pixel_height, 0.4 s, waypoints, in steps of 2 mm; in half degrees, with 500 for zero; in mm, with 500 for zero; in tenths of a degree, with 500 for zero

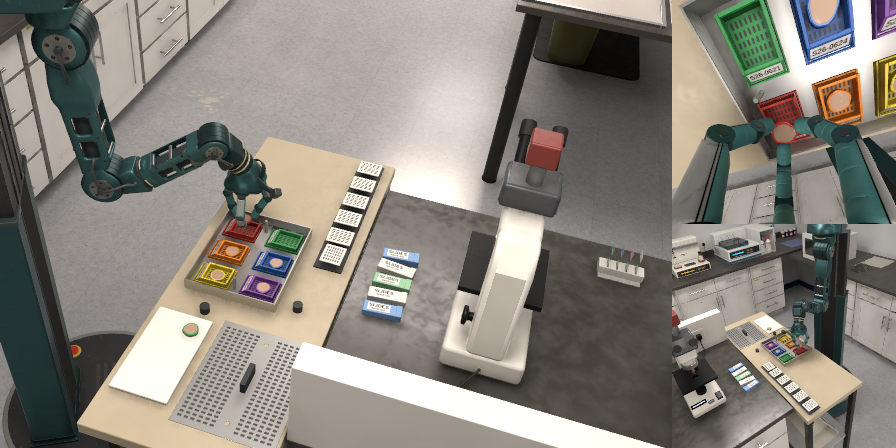R -120 1187 1343, 0 100 0, -92 0 -40, 29, tips 0 -22 152, 20 11 152, -21 12 152. Base. Camera 2136, 5 66 75, 100 -8 0

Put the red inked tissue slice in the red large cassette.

R244216473500500500485t500505498i494497497m506496497 B500500500
